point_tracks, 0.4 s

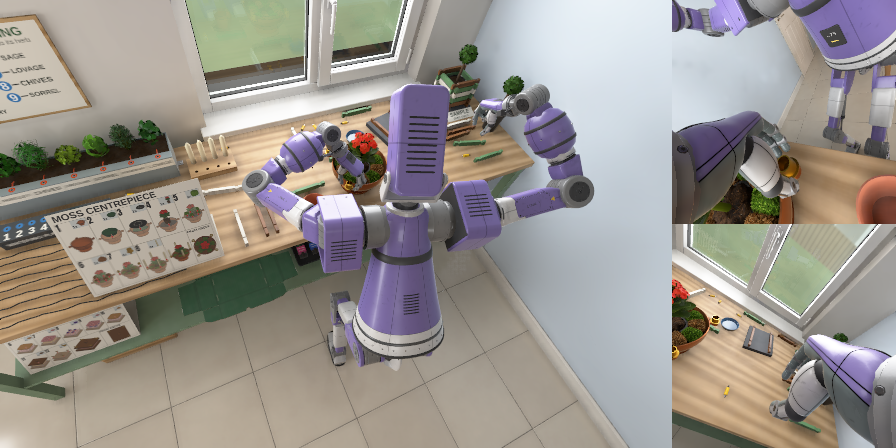R 497 -337 1204, -9 52 85, -30 -82 48, 22, tips 15 21 124, 15 73 125, 6 43 74, -10 40 66. L 49 -150 1297, -9 53 84, -93 -35 12, 41, tips 15 -19 125, 24 -75 126, 6 -74 125, -10 -41 66. Base. Camera 1947, 9 -53 -84
0: (494.7, 97.3, 1.103)
1: (481.2, 130.3, 1.194)
2: (475.1, 121.9, 1.214)
3: (0.015, 0.021, 0.124)
4: (0.015, 0.073, 0.125)
5: (0.006, 0.043, 0.074)
6: (-0.010, 0.040, 0.066)
10: (352.3, 160.9, 1.196)
11: (340.4, 180.1, 1.300)
12: (355.7, 185.6, 1.293)
13: (0.015, -0.019, 0.125)
14: (0.024, -0.075, 0.126)
15: (0.006, -0.074, 0.125)
16: (-0.010, -0.041, 0.066)
base: (0.000, 0.000, 0.000)

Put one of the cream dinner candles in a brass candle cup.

0: (494.7, 97.3, 1.103)
1: (481.2, 130.2, 1.194)
2: (475.2, 121.9, 1.214)
4: (0.015, 0.072, 0.125)
5: (0.006, 0.044, 0.074)
6: (-0.010, 0.040, 0.065)
10: (353.4, 155.2, 1.172)
11: (341.2, 175.2, 1.276)
12: (356.7, 180.8, 1.269)
14: (0.024, -0.074, 0.125)
15: (0.006, -0.075, 0.125)
